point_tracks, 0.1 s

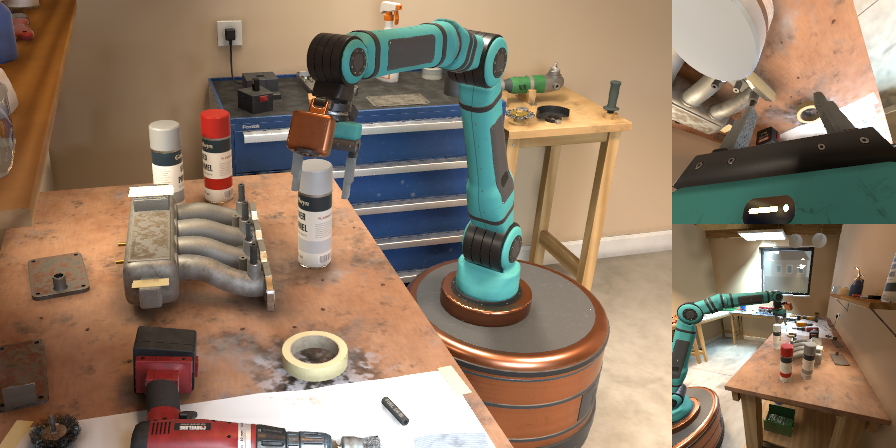R -27 -64 1355, -13 97 20, 97 16 -17, 79. Base. Camera 1614, 2 -90 -44
0: (328.4, 118.9, 1.331)
1: (292.7, 182.6, 1.363)
2: (347.3, 191.3, 1.346)
base: (0.000, 0.000, 0.000)

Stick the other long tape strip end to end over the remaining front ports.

0: (366.6, 101.1, 1.333)
1: (326.3, 162.8, 1.366)
2: (378.1, 175.1, 1.331)
